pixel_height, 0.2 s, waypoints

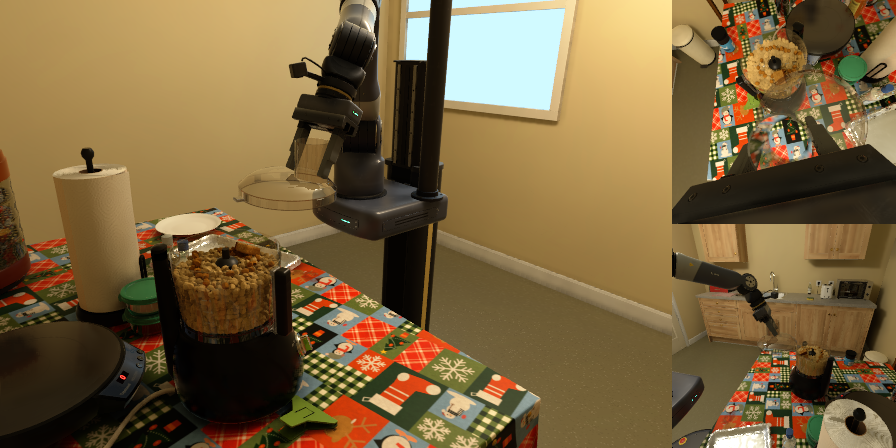R -47 188 800, -34 87 -36, -79 -5 62, 61. Camera 535, 0 34 94, 100 0 0

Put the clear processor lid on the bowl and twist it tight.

R272173357500500501490
